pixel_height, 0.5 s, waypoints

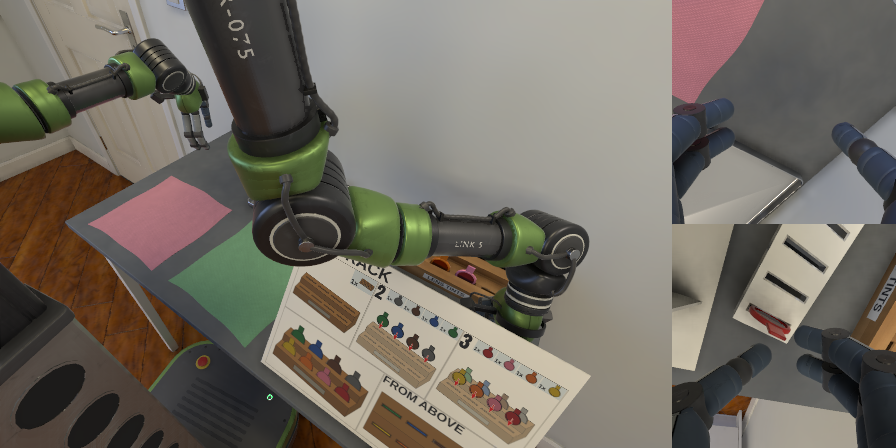R 312 564 280, 3 98 21, 10 -21 97, 17, tips 0 -18 146, 12 16 147, -12 16 147. L -312 492 779, 7 99 16, -3 -16 99, 69, tips 0 44 146, 12 -43 147, -12 -43 147. Base. Camera 661, 5 72 69, 100 -7 0

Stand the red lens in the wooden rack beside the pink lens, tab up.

R478339069500499500500t500500500i500501500m500500500 L204132168500500500501t500500500i500500500m500500500 B500500500
